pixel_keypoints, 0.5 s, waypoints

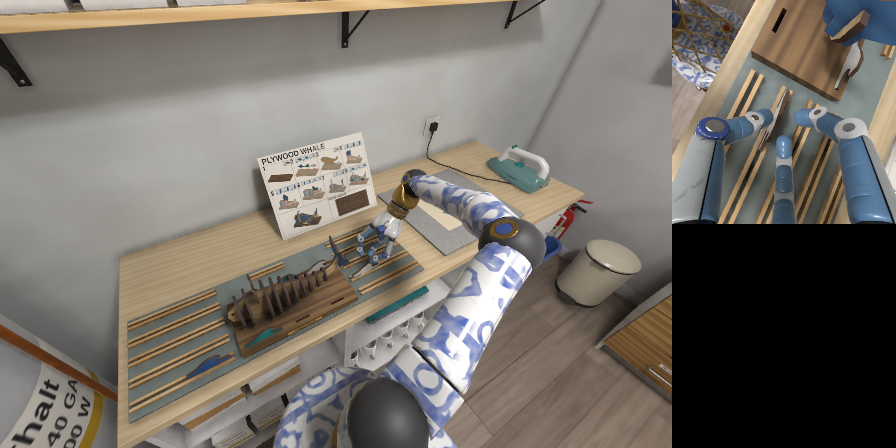R 99 93 836, -45 81 37, -48 -57 66, 27, tips 0 -21 146, 18 11 147, -19 11 147. Base. Camera 731, 0 -74 -68

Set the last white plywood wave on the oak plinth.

R552499513535552516528540509t500500500i500500500m500500500
